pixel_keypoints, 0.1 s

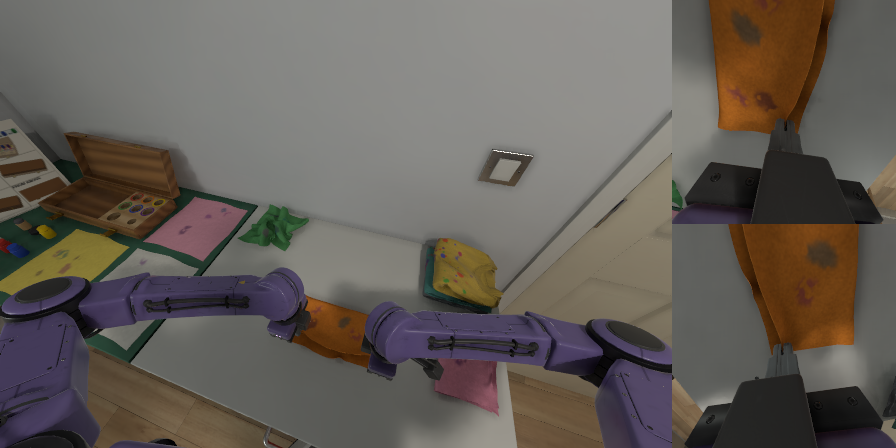R 100 309 569, 3 64 77, 32 -73 60, 2. L -100 260 617, 3 64 77, -32 73 -60, 2. Base. Head 6 46. Camera 1454, 0 -70 -72

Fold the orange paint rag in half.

R549681500542707504543697497 L450629501457660505460651498 B500500500
